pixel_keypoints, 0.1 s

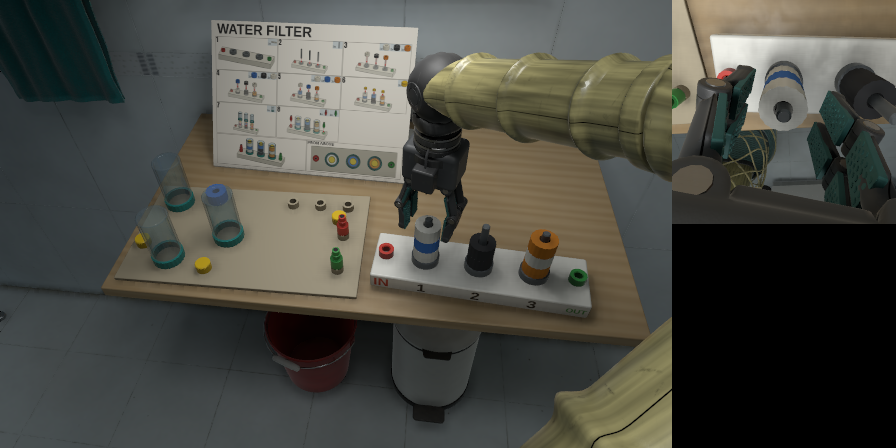R 147 -10 819, 6 70 71, 88 31 -37, 58. Base. Camera 722, -6 -70 -72

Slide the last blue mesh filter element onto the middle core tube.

R588371478561454481607477479 B500500500
